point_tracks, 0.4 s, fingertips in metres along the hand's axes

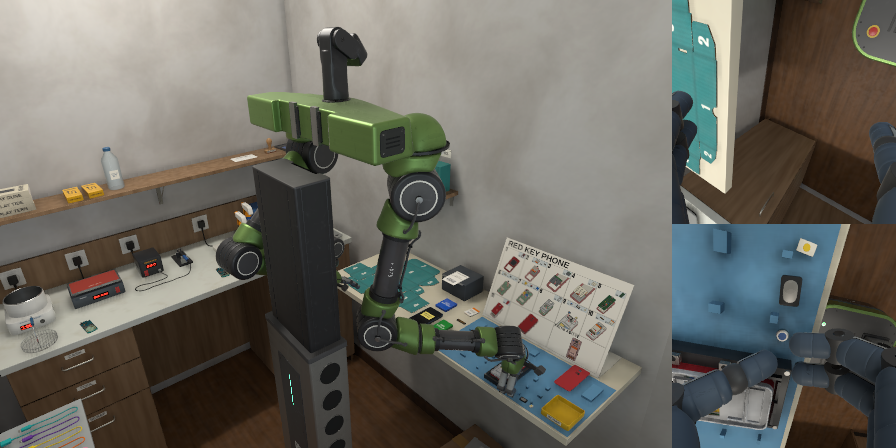R 509 478 1333, 9 89 45, -62 40 -67, 8, tips 0 -13 129, 12 12 131, -12 12 131. L 21 272 1638, 39 67 64, -63 69 -34, 126, tips 0 75 145, 12 -74 147, -12 -74 147. Base. Camera 1931, -6 -91 -41
0: (513.2, 355.8, 1.280)
1: (511.5, 384.1, 1.343)
2: (507.9, 390.3, 1.324)
3 thumb: (0.000, -0.013, 0.129)
4 index: (0.012, 0.012, 0.131)
5 middle: (-0.012, 0.012, 0.131)
10: (327.6, 279.2, 1.561)
11: (327.9, 314.6, 1.613)
12: (353.6, 283.9, 1.663)
13 thumb: (0.000, 0.075, 0.145)
14 index: (0.012, -0.074, 0.147)
15 middle: (-0.012, -0.074, 0.147)
base: (0.000, 0.000, 0.000)

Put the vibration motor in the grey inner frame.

0: (513.2, 359.3, 1.284)
1: (511.7, 387.3, 1.347)
2: (508.1, 393.6, 1.328)
3 thumb: (0.000, -0.013, 0.130)
10: (327.7, 279.2, 1.561)
11: (327.9, 314.6, 1.613)
12: (353.6, 283.9, 1.663)
